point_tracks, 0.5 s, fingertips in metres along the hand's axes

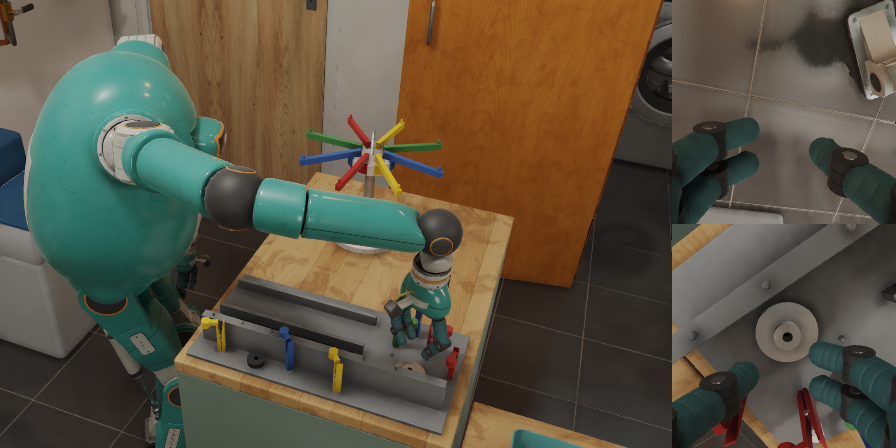R 136 199 1177, -6 80 60, -64 -50 59, 30, tips 0 -24 146, 12 23 147, -12 23 147. L -467 204 2186, -11 85 51, -17 49 -85, 30, tips 0 24 146, 12 -23 147, -12 -23 147. Base. Camera 1829, 5 -81 -58
0: (426.2, 289.0, 1.105)
1: (426.7, 351.1, 1.163)
2: (405.7, 333.3, 1.192)
3 thumb: (0.000, -0.024, 0.146)
4 index: (0.012, 0.023, 0.147)
5 middle: (-0.012, 0.023, 0.147)
10: (184.7, 256.6, 2.124)
11: (182.0, 293.1, 2.165)
12: (187.6, 284.0, 2.207)
13 thumb: (0.000, 0.024, 0.146)
14 index: (0.012, -0.023, 0.147)
15 middle: (-0.012, -0.023, 0.147)
base: (0.000, 0.000, 0.000)

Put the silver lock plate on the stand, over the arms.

0: (420.0, 313.8, 1.137)
1: (419.7, 372.0, 1.196)
2: (401.6, 356.2, 1.222)
3 thumb: (0.000, -0.019, 0.146)
4 index: (0.012, 0.018, 0.147)
5 middle: (-0.012, 0.019, 0.147)
10: (184.7, 256.6, 2.124)
11: (182.0, 293.2, 2.165)
12: (187.6, 283.9, 2.208)
